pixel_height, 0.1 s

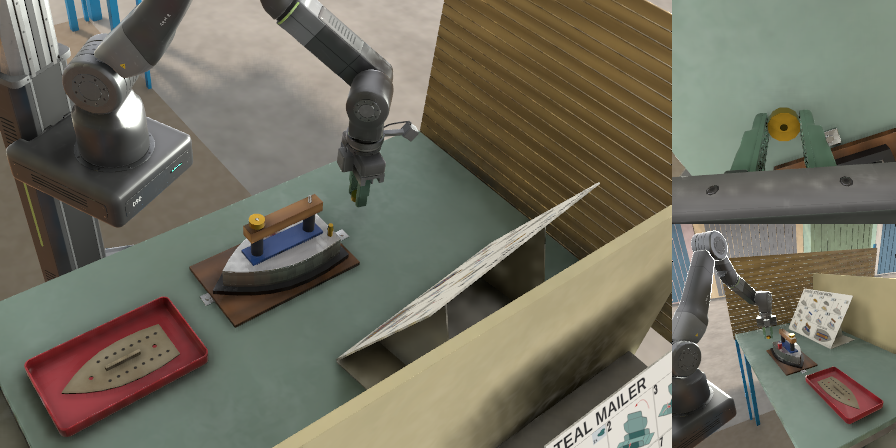R 114 983 1092, 0 100 0, 33 0 -94, 27. Base. Camera 1036, 5 70 71, 100 -7 0

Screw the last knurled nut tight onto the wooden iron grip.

R351182098500462500473 B500500500
